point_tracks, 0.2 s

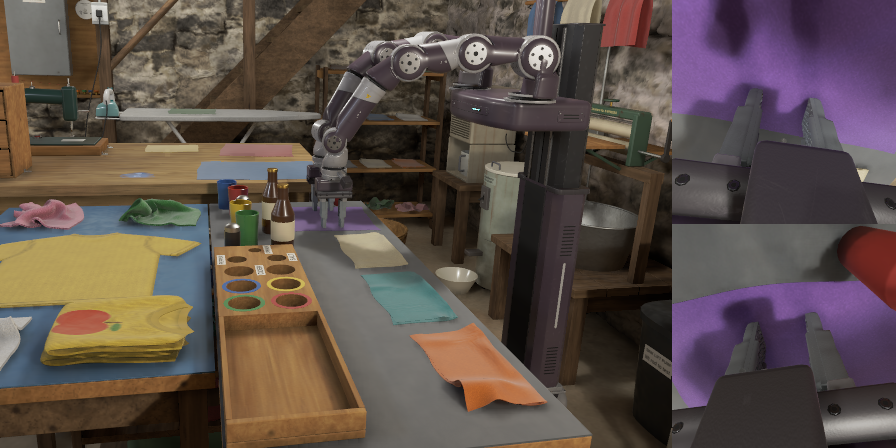R -39 -54 1871, -3 96 28, 98 -3 21, 38. L -10 -4 1701, -3 96 28, 98 -3 20, 38. Base. Camera 486, 3 -96 -28
0: (322.9, 165.8, 1.838)
1: (312.4, 205.4, 1.865)
2: (331.3, 205.0, 1.877)
10: (332.6, 178.4, 1.667)
11: (341.9, 221.2, 1.706)
12: (321.0, 221.8, 1.695)
base: (0.000, 0.000, 0.000)

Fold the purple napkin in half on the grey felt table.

0: (322.9, 166.9, 1.839)
1: (312.4, 206.4, 1.866)
2: (331.3, 206.0, 1.878)
10: (332.8, 179.4, 1.668)
11: (342.0, 222.2, 1.707)
12: (321.2, 222.8, 1.696)
